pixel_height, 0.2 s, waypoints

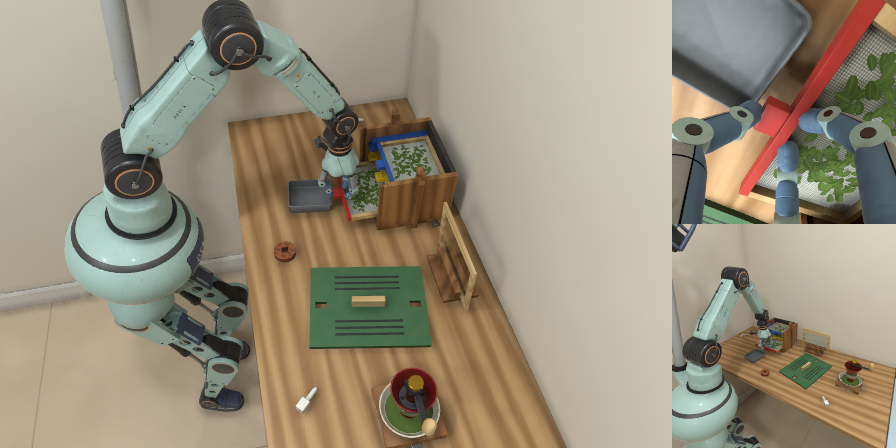R 7 1105 1021, 2 100 -2, 98 -2 18, 30, tips 0 -27 150, 16 13 147, -17 14 147. Base. Camera 1164, -1 77 63, 100 1 0

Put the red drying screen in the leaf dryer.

R352188057502497501485t500518494i495485495m500491499 B500500500
